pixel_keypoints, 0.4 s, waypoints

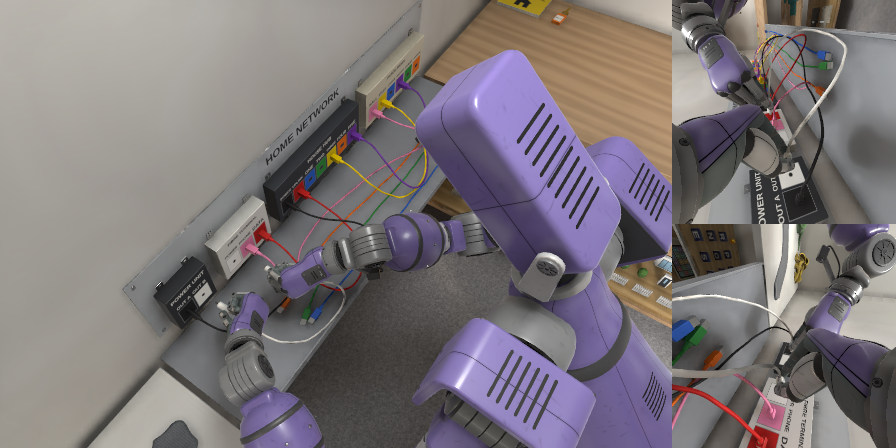R -122 100 1084, -66 -11 75, -61 67 -44, 1, tips 14 35 125, 16 58 126, 7 44 64, -10 43 57. L -209 169 1047, -69 -7 72, -56 69 -46, 1, tips 15 -35 125, 16 -59 126, 7 -45 64, -10 -43 57. Base. Camera 1077, -3 -57 -82

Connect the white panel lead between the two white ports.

R452584519419565515415573517t502515495i502485495m500500500r500501499 L421641514383625515388616512t501492498i502508497m500500500r500500500 B500500500
